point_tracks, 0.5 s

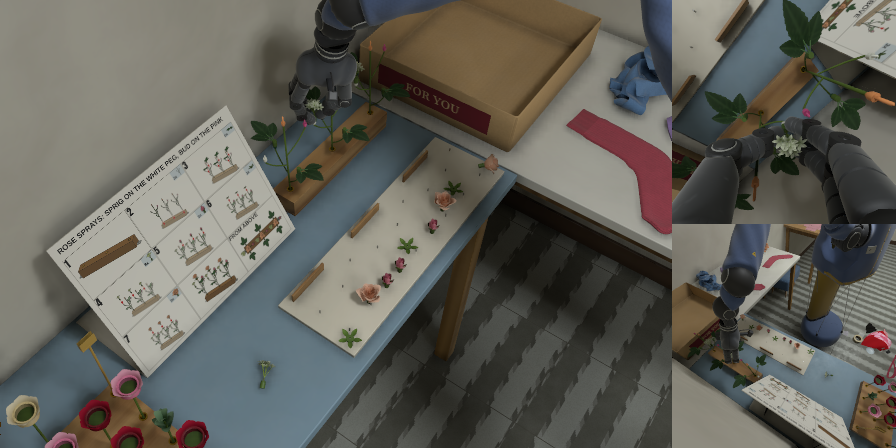R -40 -226 1437, -17 46 87, -98 -3 -18, 0, tips 0 -11 177, 15 10 178, -15 10 177. Base. Camera 1183, 0 -62 -78
0: (324.4, 70.7, 1.333)
1: (320.0, 109.9, 1.439)
2: (310.0, 109.3, 1.435)
3: (0.000, -0.011, 0.177)
4: (0.015, 0.010, 0.178)
5: (-0.015, 0.010, 0.177)
base: (0.000, 0.000, 0.000)

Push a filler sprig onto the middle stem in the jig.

0: (323.7, 69.4, 1.340)
1: (320.3, 111.2, 1.444)
2: (310.4, 110.7, 1.440)
3: (0.000, -0.005, 0.174)
4: (0.015, 0.004, 0.175)
5: (-0.015, 0.008, 0.177)
base: (0.000, 0.000, 0.001)
